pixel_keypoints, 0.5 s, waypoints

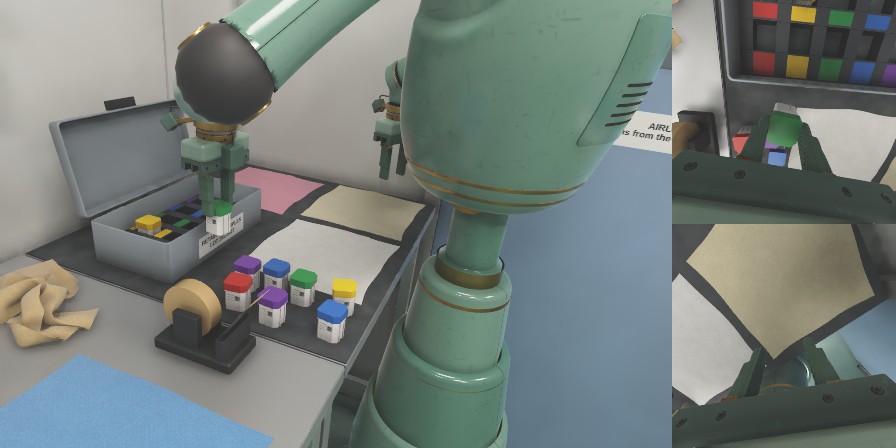R 129 -119 1054, -9 90 42, 72 -23 66, 49. L -204 -33 796, -9 90 43, 50 -33 80, 35. Base. Camera 455, 9 -90 -42

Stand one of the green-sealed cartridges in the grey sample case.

R563342500545424500565417500 L329329624342416612324426620 B500500500
